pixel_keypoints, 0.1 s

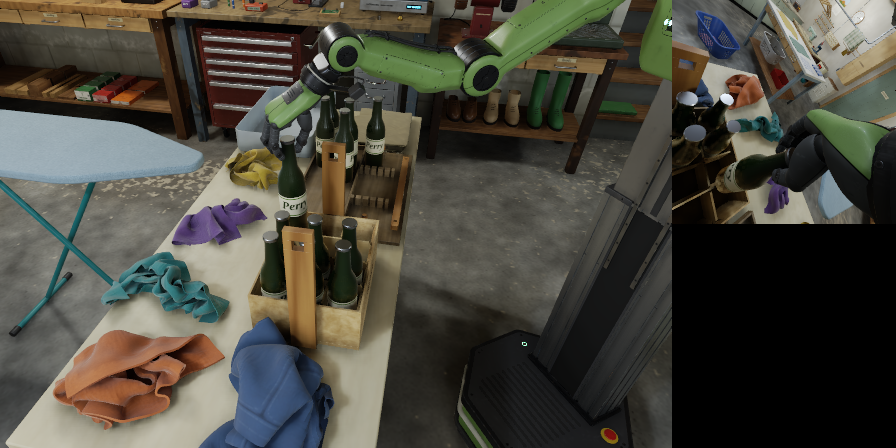R -95 -150 913, -7 63 77, -92 27 -30, 21, tips 15 29 124, 25 65 126, 7 64 125, -10 43 56. Base. Camera 773, 1 -79 -61

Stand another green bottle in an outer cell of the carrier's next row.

R454317482458392481445396484t503529488i497484494m499486494r500500500 B500500500
